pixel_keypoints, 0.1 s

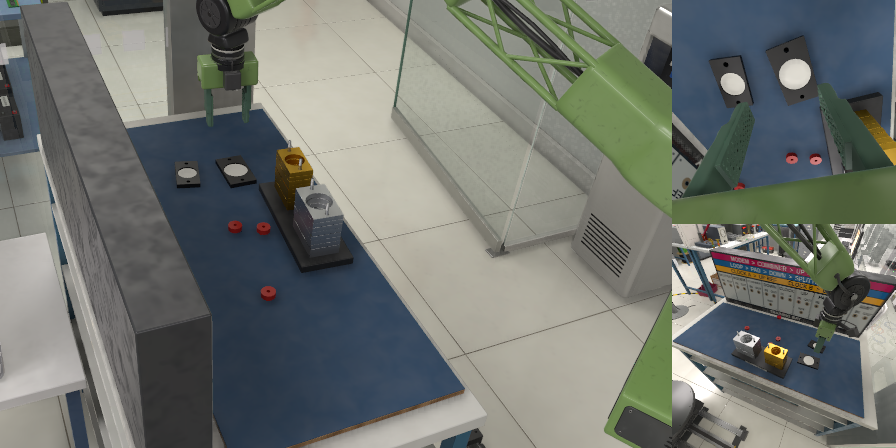R -221 -212 1598, -9 79 61, 94 -15 32, 63. Base. Camera 973, 9 -78 -62

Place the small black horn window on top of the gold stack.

R370280496350361497390357495 B500500500
